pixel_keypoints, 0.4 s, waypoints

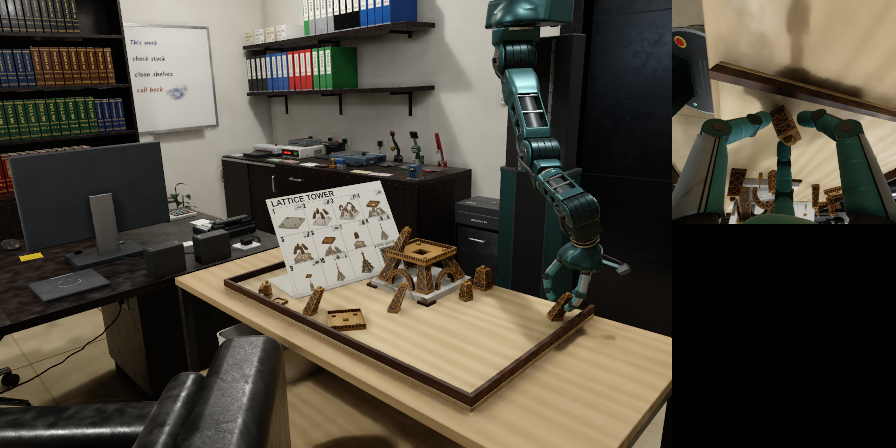R 553 184 1239, -19 93 32, -86 0 -51, 37, tips 0 -27 153, 23 13 153, -23 13 152. Base. Camera 594, -4 -96 -26

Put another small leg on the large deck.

R743546500732611499719614502t500506500i495497500m504498500 B500500500
